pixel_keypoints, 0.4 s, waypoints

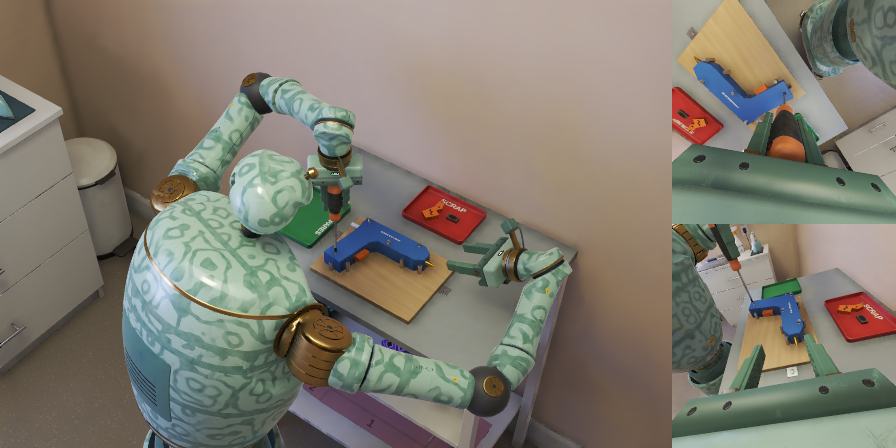R 265 70 1909, -73 -9 68, 60 -56 57, 56. L -2 -43 1917, 0 71 70, -100 2 -2, 31. Base. Camera 1514, 0 -71 -70

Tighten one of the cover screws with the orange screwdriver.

R671558501613564499633531501 L500408501497468504503475498 B500500500
